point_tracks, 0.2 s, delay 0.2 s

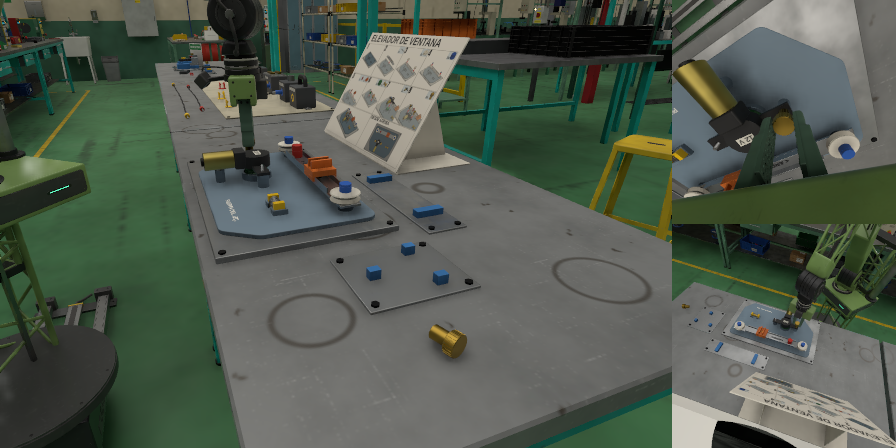R -177 -161 903, 1 91 42, -15 -41 90, 23. Base. Camera 301, -1 -91 -42
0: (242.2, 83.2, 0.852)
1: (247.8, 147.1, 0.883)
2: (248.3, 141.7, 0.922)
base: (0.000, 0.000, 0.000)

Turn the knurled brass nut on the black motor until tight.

0: (242.2, 83.2, 0.852)
1: (247.6, 147.9, 0.878)
2: (248.5, 141.1, 0.927)
